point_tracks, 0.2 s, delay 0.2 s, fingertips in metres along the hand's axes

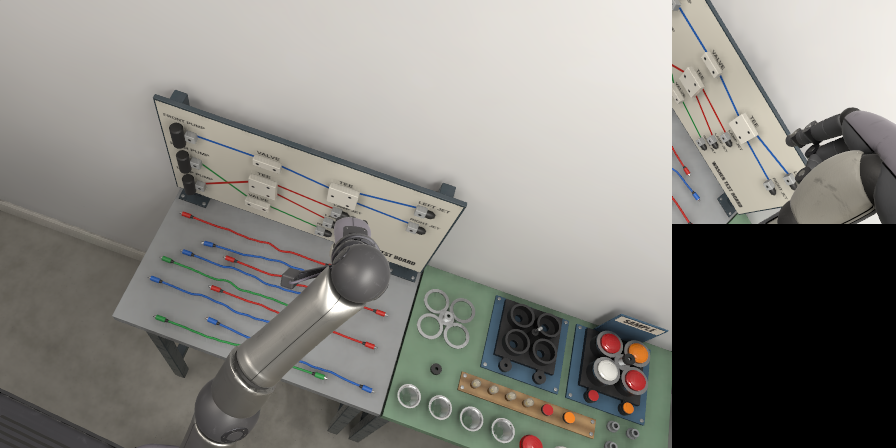R 6 47 895, -11 43 89, 9 -89 44, 60, tips 13 -11 103, 13 88 104, 5 36 62, -8 34 55. Base. Camera 1443, 11 -43 -89
0: (349.2, 219.2, 0.788)
1: (336.4, 277.9, 0.877)
2: (340.8, 230.2, 0.913)
3 thumb: (0.013, -0.011, 0.103)
4 index: (0.013, 0.088, 0.104)
5 middle: (0.005, 0.036, 0.062)
6 ring: (-0.008, 0.034, 0.055)
base: (0.000, 0.000, 0.000)

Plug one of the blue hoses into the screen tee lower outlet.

0: (348.8, 218.9, 0.788)
1: (336.1, 277.6, 0.877)
2: (340.5, 229.8, 0.913)
3 thumb: (0.013, -0.010, 0.103)
4 index: (0.014, 0.089, 0.104)
base: (0.073, 0.020, -0.054)
